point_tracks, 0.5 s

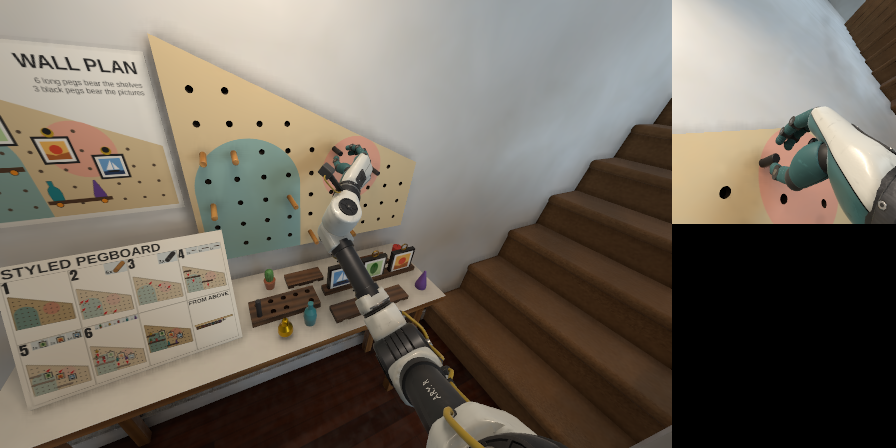R 21 -191 688, -38 -55 75, 84 -54 4, 26, tips 15 26 124, 24 68 125, 6 68 125, -10 40 65, -22 40 58. Base. Head -40 26. Camera 647, 8 -85 -52
0: (362.8, 171.1, 0.598)
1: (335.7, 158.6, 0.687)
2: (349.7, 149.8, 0.689)
3: (0.015, 0.026, 0.124)
4: (0.024, 0.068, 0.125)
5: (0.006, 0.068, 0.125)
6: (-0.010, 0.040, 0.065)
7: (-0.022, 0.040, 0.058)
base: (0.000, 0.000, 0.000)
head: (-0.695, 0.458)

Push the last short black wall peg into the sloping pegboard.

0: (352.0, 183.9, 0.570)
1: (324.3, 183.2, 0.670)
2: (336.3, 171.7, 0.675)
3: (0.015, 0.026, 0.125)
6: (-0.010, 0.040, 0.066)
7: (-0.021, 0.039, 0.059)
